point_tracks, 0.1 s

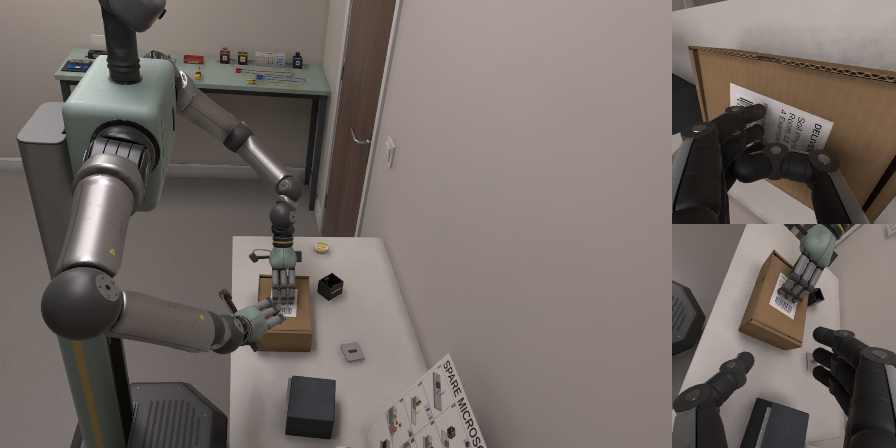R -180 236 1287, 17 8 98, 78 -61 -8, 60, tips 0 -41 145, 23 37 147, 0 37 146, -23 38 146. L -154 208 1555, -2 99 12, -15 -12 98, 0, tips 0 -25 101, 23 -27 146, 0 -28 147, -23 -28 147. Base. Camera 1158, 12 -81 -58
0: (242.8, 327.2, 1.170)
1: (246.9, 331.9, 1.291)
2: (272.9, 311.8, 1.284)
3: (0.000, -0.041, 0.145)
4: (0.023, 0.037, 0.147)
5: (0.000, 0.037, 0.146)
6: (-0.023, 0.038, 0.146)
10: (281.9, 254.2, 1.540)
11: (281.5, 294.4, 1.565)
12: (281.9, 296.1, 1.545)
13: (0.000, -0.025, 0.101)
14: (0.023, -0.027, 0.146)
15: (0.000, -0.028, 0.147)
16: (-0.023, -0.028, 0.147)
base: (0.000, 0.000, 0.000)

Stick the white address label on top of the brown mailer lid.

0: (242.7, 327.2, 1.170)
1: (246.8, 332.0, 1.291)
2: (272.9, 311.8, 1.284)
4: (0.023, 0.038, 0.147)
5: (0.000, 0.038, 0.146)
10: (281.7, 255.0, 1.546)
11: (281.2, 294.9, 1.570)
12: (281.6, 296.7, 1.550)
13: (0.000, -0.026, 0.101)
14: (0.023, -0.026, 0.146)
